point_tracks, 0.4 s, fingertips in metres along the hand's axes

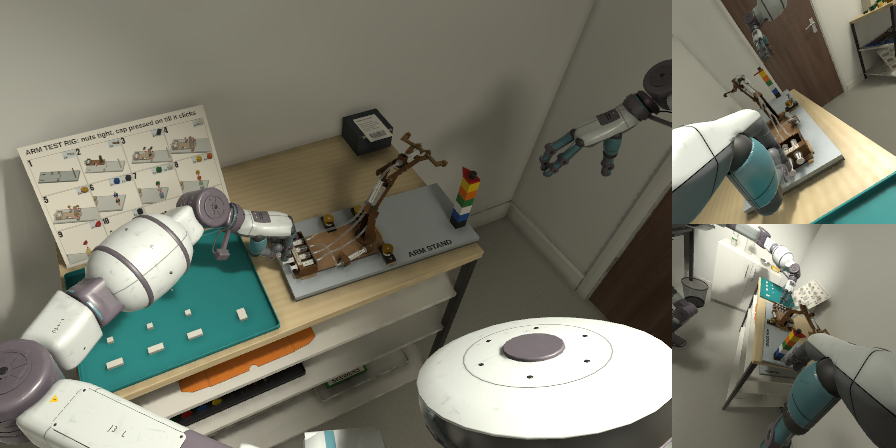R 577 -131 1209, -4 66 75, -100 -2 -4, 119, tips 21 -14 152, 30 130 154, 6 130 155. L -128 74 1205, 13 60 79, -91 39 -15, 0, tips 30 -55 100, 26 -61 154, 9 -55 93. Base. Camera 1015, 4 -67 -75
0: (598.2, 127.9, 1.119)
1: (605.0, 169.2, 1.212)
2: (547.9, 167.5, 1.206)
3 thumb: (0.021, -0.014, 0.152)
4 index: (0.030, 0.130, 0.154)
5 middle: (0.006, 0.130, 0.155)
10: (269.7, 223.6, 1.111)
11: (277.3, 255.7, 1.203)
12: (285.1, 252.4, 1.206)
13 thumb: (0.030, -0.055, 0.100)
14 index: (0.026, -0.061, 0.154)
15 middle: (0.009, -0.055, 0.093)
base: (0.000, 0.000, 0.000)

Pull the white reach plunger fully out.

0: (597.8, 127.7, 1.119)
1: (604.6, 169.0, 1.212)
2: (547.5, 167.4, 1.206)
10: (267.1, 225.8, 1.112)
11: (274.8, 257.8, 1.205)
12: (282.5, 254.5, 1.208)
14 index: (0.026, -0.056, 0.152)
